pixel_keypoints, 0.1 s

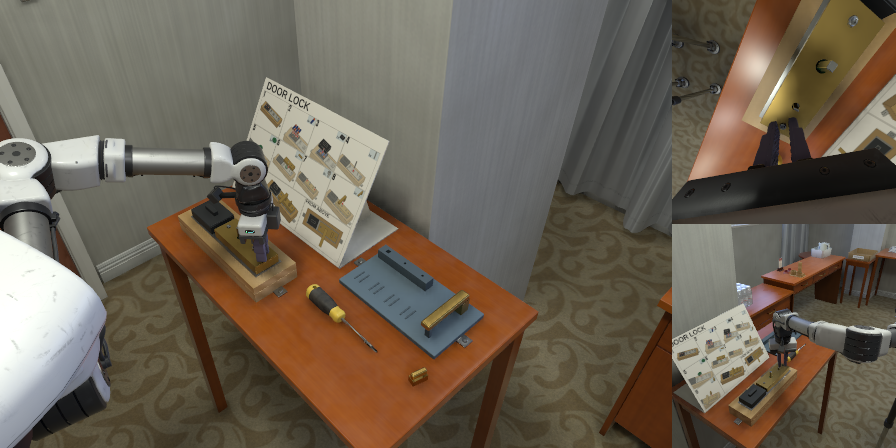R -154 59 1139, 3 76 65, 9 -65 75, 15. Base. Camera 865, -4 -76 -65

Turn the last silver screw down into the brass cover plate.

R417474500424545505427536495 B500500500
